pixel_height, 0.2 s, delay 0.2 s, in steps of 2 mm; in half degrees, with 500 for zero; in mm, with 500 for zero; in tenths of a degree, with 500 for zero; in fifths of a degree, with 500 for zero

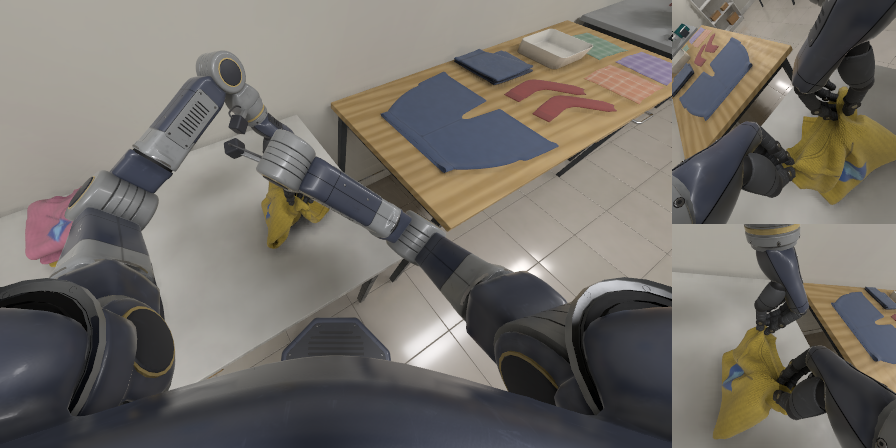R -105 453 330, -24 97 -10, 26 17 95, 2, tips 17 40 123, 20 58 125, 5 56 126, -13 51 122, -27 52 109. L -155 453 442, -24 97 -10, -95 -26 -19, 0, tips 17 -38 124, 21 -52 126, 3 -45 124, -12 -47 122, -28 -49 109. Base. Head 0 60. Camera 1413, 0 87 50, 100 0 0

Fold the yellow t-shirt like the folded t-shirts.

R297207471502506498498t503531484i499481492m500489495r500500500l500500500 L287173471501511497500t503468484i497523489m502507496r500499500l500499500 B500500500 E500499
